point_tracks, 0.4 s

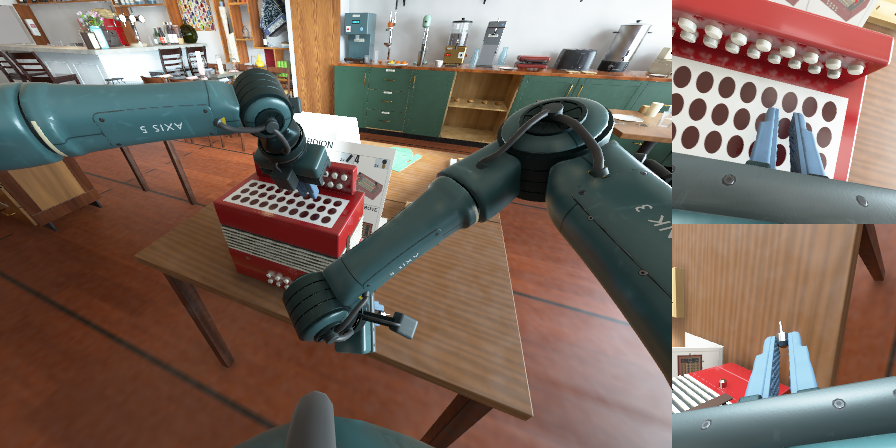R 75 165 459, 48 34 81, -2 93 -37, 11. L -54 -66 496, 17 39 91, 93 23 -27, 12. Base. Head -4 38. Camera 520, 0 -79 -62
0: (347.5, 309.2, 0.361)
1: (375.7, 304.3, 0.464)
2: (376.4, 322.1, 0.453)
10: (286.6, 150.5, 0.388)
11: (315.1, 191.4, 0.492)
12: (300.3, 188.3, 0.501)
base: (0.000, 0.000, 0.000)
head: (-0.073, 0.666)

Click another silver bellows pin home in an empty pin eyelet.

0: (310.0, 333.1, 0.364)
1: (335.4, 304.1, 0.478)
2: (339.8, 314.2, 0.474)
10: (286.5, 150.4, 0.387)
11: (315.0, 191.4, 0.492)
12: (300.2, 188.2, 0.501)
